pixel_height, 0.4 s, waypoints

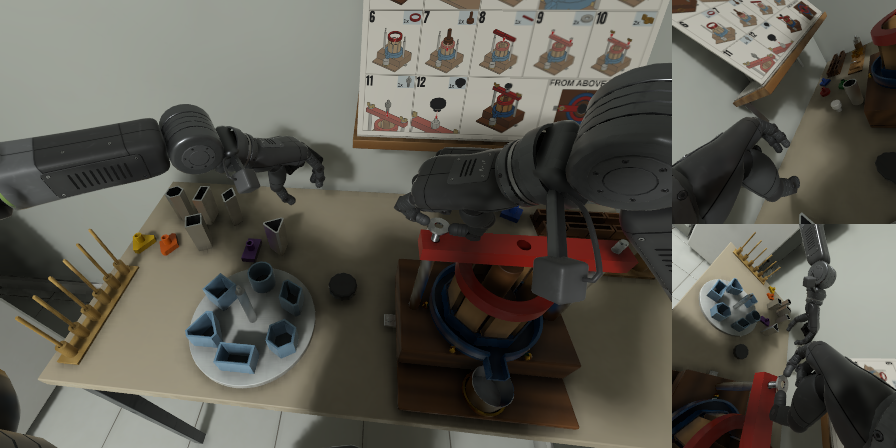R 124 309 276, 15 94 31, -90 -1 44, 13, tips 18 27 107, 18 64 109, 6 45 63, -10 42 56, -22 42 51. L -70 399 454, 21 97 16, -76 26 -59, 44, tips 15 -17 125, 23 -77 126, 6 -76 125, -10 -41 66, -21 -39 60. Base. Head 18 43. Camera 580, -2 74 67, 100 2 0

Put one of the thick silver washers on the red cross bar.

R436227266500500500487t500502498i501493497m500500500r500500500l500500500 L302188181500500500499t500500500i500500500m500500500r500500500l500500500 B500500500 E500500
